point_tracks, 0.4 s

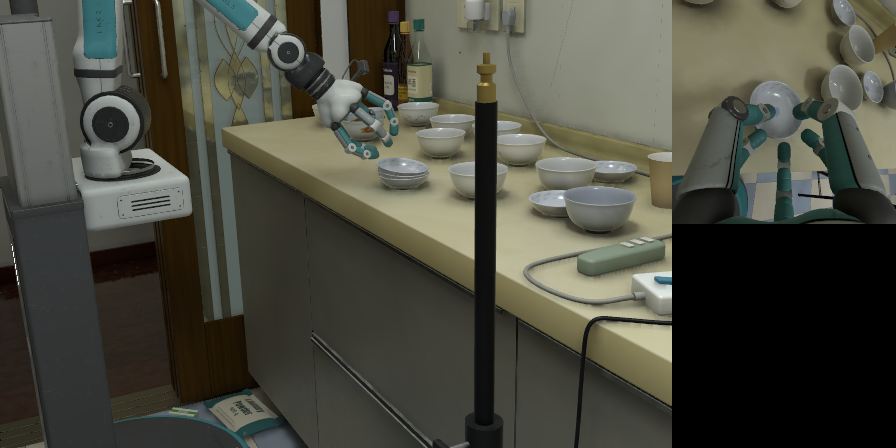R 88 -163 1651, 72 65 24, -16 50 -85, 45, tips 0 -30 146, 29 -9 146, 18 25 147, -18 25 147, -29 -10 147. Base. Camera 695, -5 -95 -30
0: (335.5, 98.6, 1.622)
1: (381.5, 133.4, 1.679)
2: (377.7, 147.1, 1.624)
3: (0.000, -0.030, 0.146)
4: (0.029, -0.009, 0.146)
5: (0.018, 0.025, 0.147)
6: (-0.018, 0.025, 0.147)
7: (-0.029, -0.010, 0.147)
base: (0.000, 0.000, 0.000)

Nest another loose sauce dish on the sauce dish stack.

0: (361.8, 95.5, 1.568)
1: (412.4, 130.9, 1.607)
2: (408.4, 141.4, 1.567)
3: (0.000, -0.021, 0.143)
4: (0.017, -0.005, 0.142)
5: (0.010, 0.014, 0.143)
6: (-0.011, 0.014, 0.143)
7: (-0.017, -0.006, 0.143)
